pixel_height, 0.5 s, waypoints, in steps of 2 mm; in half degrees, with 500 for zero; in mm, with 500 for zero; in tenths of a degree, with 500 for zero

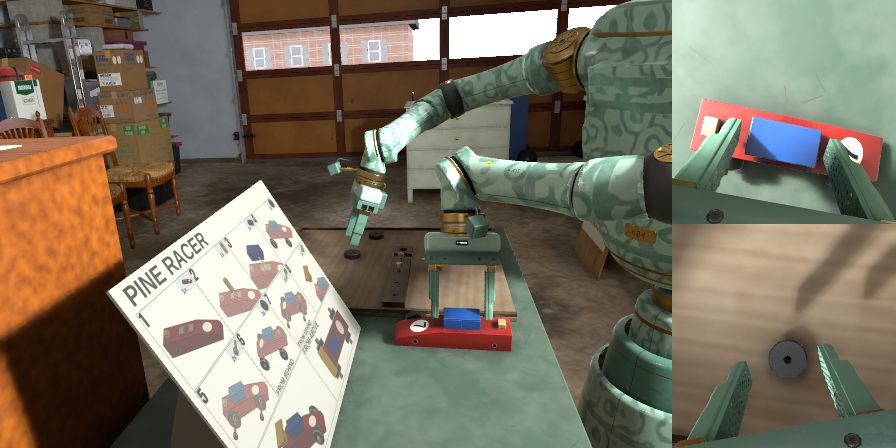R 16 378 1118, -34 94 -5, -11 1 99, 56. L 173 381 733, -6 96 -29, -98 0 21, 69. Base. Camera 1175, -2 30 95, 100 6 0

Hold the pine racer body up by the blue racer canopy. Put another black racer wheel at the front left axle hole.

R352234398 L460310398567500486500 B500500500
